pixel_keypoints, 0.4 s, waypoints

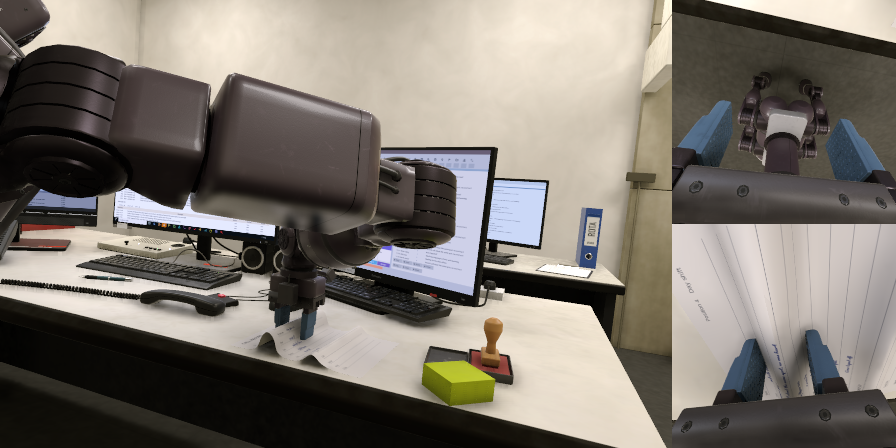R -79 200 916, -8 99 8, 92 10 -38, 42. L -410 -79 824, -8 99 8, 92 10 -38, 94. Camera 294, 8 -99 -8

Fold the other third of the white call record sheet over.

R464546497450636493470642501 L265325500
